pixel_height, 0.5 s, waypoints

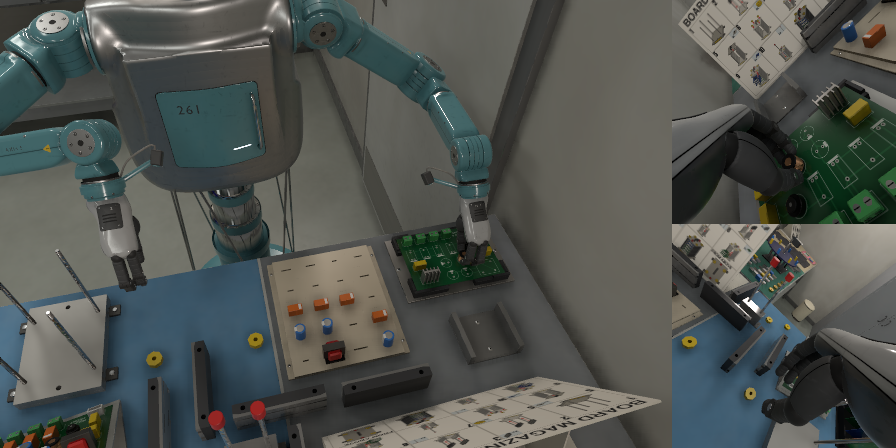R -327 695 492, 0 100 0, 24 0 -97, 34, tips 15 23 124, 21 71 125, 4 71 125. L 287 860 653, 0 100 0, -24 0 97, 17, tips 15 -30 125, 24 -63 125, 6 -61 126. Base. Camera 892, 1 76 65, 100 -1 0

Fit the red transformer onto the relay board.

Rt501500500m500500500 L464250043500500500524t500511499i500488500m500486499
